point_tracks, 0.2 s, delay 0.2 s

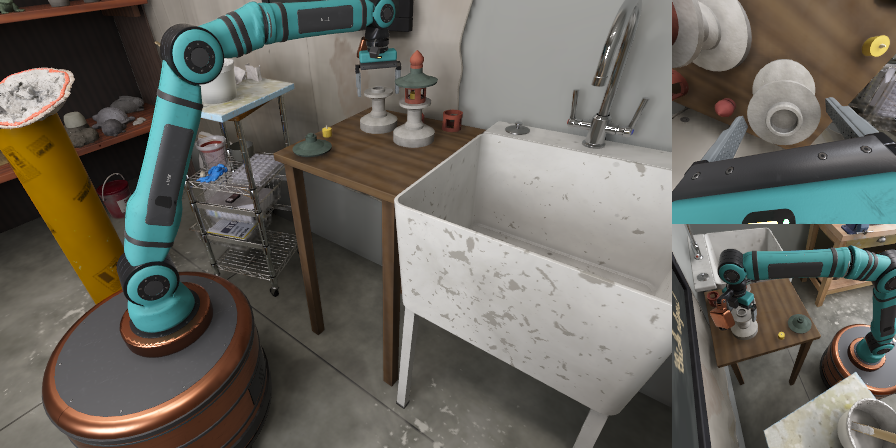R 136 -429 1241, 7 82 57, -100 8 2, 110. Camera 1326, -7 -82 -57
0: (376.8, 49.9, 1.173)
1: (397.4, 88.3, 1.239)
2: (357.1, 91.6, 1.242)

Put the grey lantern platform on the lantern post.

0: (375.0, 43.3, 1.162)
1: (389.6, 83.0, 1.229)
2: (361.5, 85.3, 1.231)
